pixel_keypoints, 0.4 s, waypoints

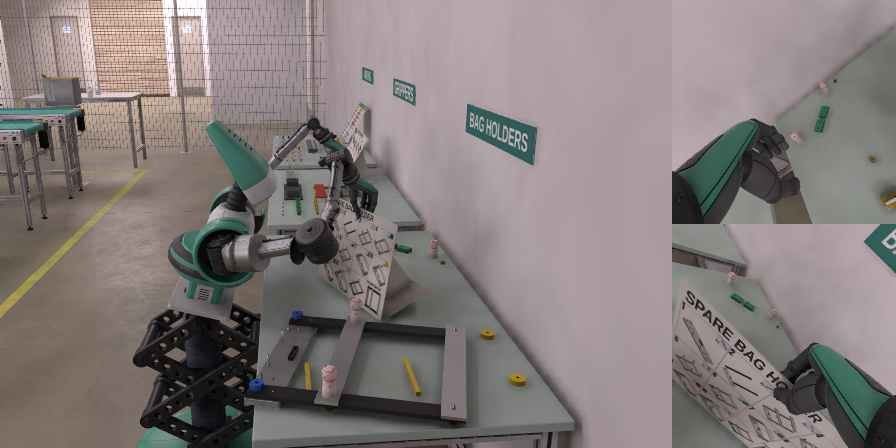R 81 -32 1927, 0 96 30, 78 -19 60, 0, tips 16 38 124, 21 51 126, 6 49 124, -12 46 122, -27 48 109. L 16 -212 2414, 0 95 30, -100 2 -7, 44, tips 15 -18 125, 21 -76 125, 4 -76 125, -13 -77 121, -28 -78 110. Base. Camera 821, 0 -95 -30

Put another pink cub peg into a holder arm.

R533433510530487510535485509t500535481i497475487m499492496r501498499l500501500 L503376500496421500509420500t500501500i500500500m500501500r500500500l500500500 B500500500
